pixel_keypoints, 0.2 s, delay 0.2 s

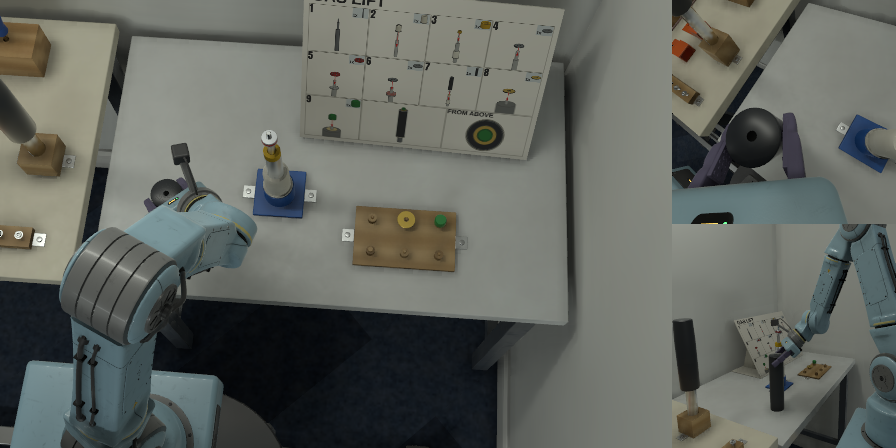R -249 -60 1331, -46 -39 80, 81 -55 19, 49. Camera 1415, 0 -33 -95

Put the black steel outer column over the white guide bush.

R368466459328437463360407462
